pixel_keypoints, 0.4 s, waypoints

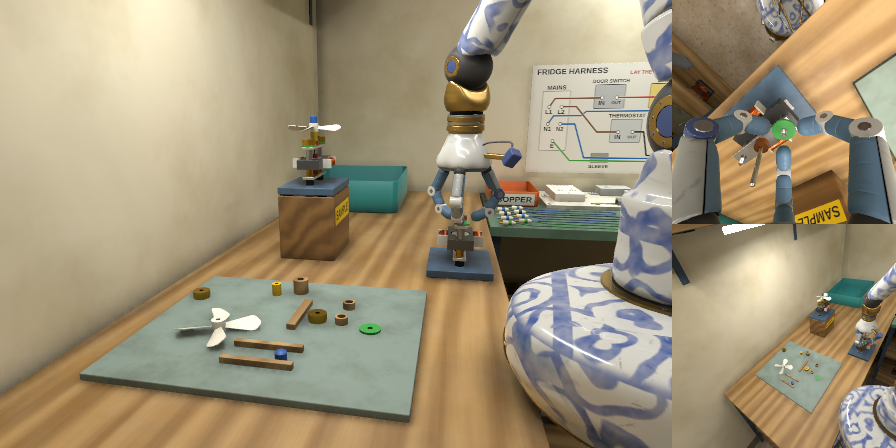R 213 -4 831, 2 97 24, -99 4 -11, 33, tips 0 -25 132, 21 12 132, -21 12 132. Base. Camera 290, -1 -97 -24

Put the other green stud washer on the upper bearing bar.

R612363430628477429591478437t500499500i501500501m500500500 B500500500
